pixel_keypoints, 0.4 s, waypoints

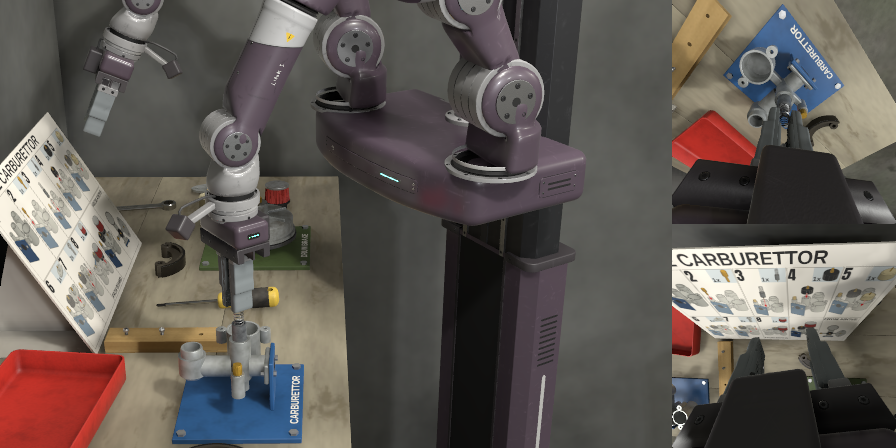R -395 -168 1608, -41 87 27, -20 -37 91, 51. L -132 99 1312, 0 92 39, 60 31 -74, 12. Base. Camera 1583, 0 -92 -39

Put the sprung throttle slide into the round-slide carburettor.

R284246500 L397492502406621504396610501
